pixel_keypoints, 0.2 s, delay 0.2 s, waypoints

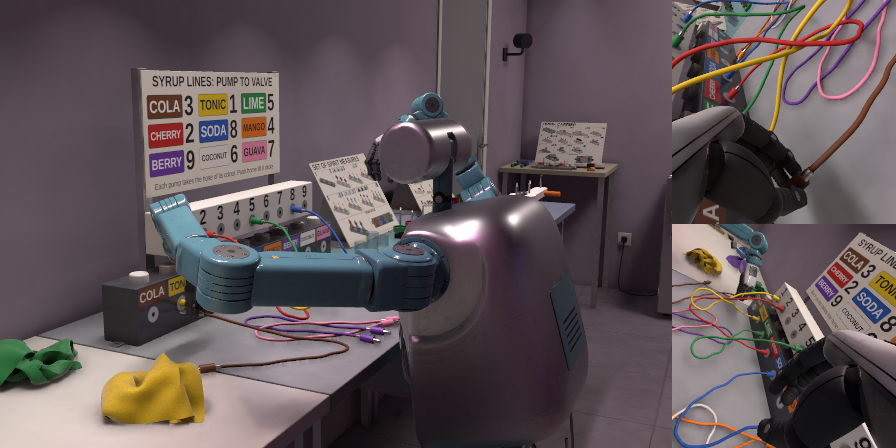R 122 -120 1959, -16 99 6, -88 -11 -47, 24, tips 15 27 124, 24 67 125, 7 66 125. L -281 169 1541, -14 98 14, -32 9 -94, 9, tips 15 -34 124, 23 -59 125, 7 -58 125. Base. Camera 520, 0 -98 -18

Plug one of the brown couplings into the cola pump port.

R554358500555430501538426499t500499500i500500500m500500500 L352535516339621517346620510t504472488i498513495m499514494 B499500500
